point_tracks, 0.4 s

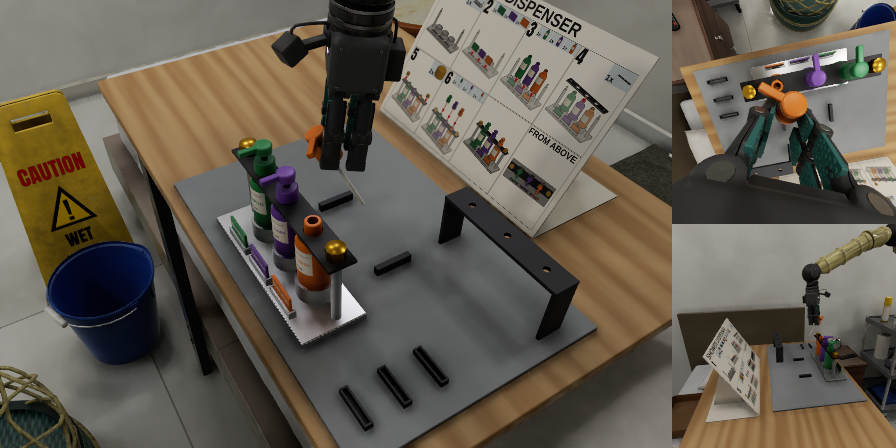R 8 -90 687, -11 73 67, -5 -68 73, 28. Camera 653, 0 -73 -69
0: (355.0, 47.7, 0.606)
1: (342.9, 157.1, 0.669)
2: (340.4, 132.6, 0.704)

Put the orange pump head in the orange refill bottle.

0: (369.0, 59.0, 0.558)
1: (321.7, 149.1, 0.641)
2: (329.1, 138.9, 0.655)
